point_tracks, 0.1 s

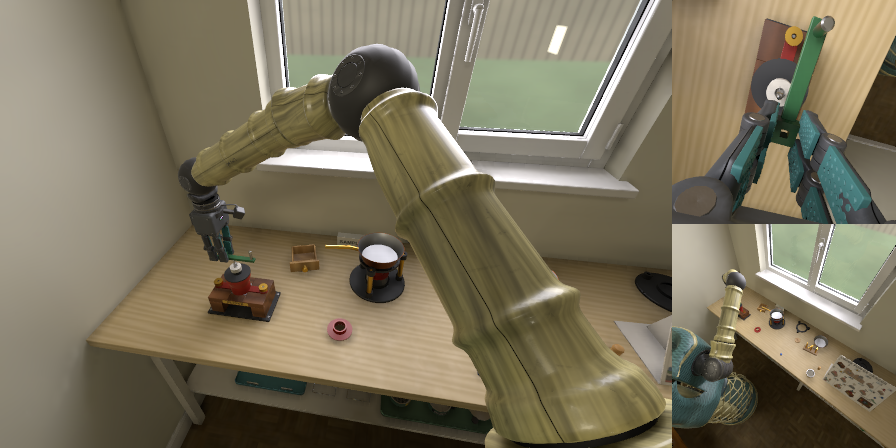R -317 77 838, 0 81 59, -17 58 -80, 21. Base. Camera 782, 0 -81 -59
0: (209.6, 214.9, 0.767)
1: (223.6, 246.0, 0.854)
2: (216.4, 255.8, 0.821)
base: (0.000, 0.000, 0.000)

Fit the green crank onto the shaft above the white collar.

0: (210.7, 214.8, 0.768)
1: (223.9, 246.9, 0.852)
2: (218.2, 254.7, 0.825)
